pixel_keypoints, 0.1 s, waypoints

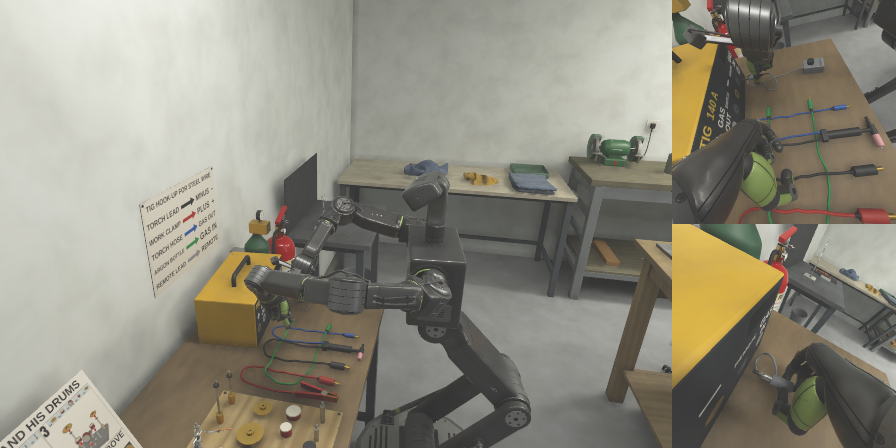R -155 268 1710, -24 88 40, 18 -37 91, 2, tips 18 34 106, 18 57 107, 7 45 63, -10 44 56, -22 42 51. L -138 317 1410, 36 92 14, 5 13 -99, 15, tips 17 -26 106, 17 -68 108, 6 -43 74, -10 -40 66, -21 -39 60. Base. Camera 947, 1 -92 -38

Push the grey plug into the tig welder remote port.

R463565501456605504457604498t502508496i502488492m500501499r500500500l500500500 L440599500454653503455649496t500500500i500500500m500500501l500500500 B500500500
